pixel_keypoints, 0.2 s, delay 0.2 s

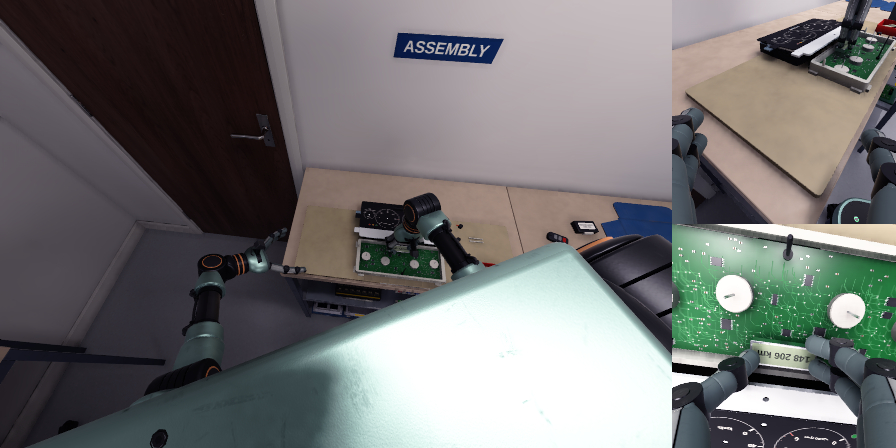R 218 79 853, 0 50 87, -100 7 -4, 39, tips 0 -29 147, 12 26 147, -12 29 148. L -142 85 817, 79 -17 59, 49 76 -43, 126, tips 0 75 145, 12 -74 147, -12 -74 147. Base. Head -20 60. Camera 827, 0 -50 -87

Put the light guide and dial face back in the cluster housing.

R573501506572527506557528505t500501500i500500500m500498500 L418552499t500500500 B500500500 E500500
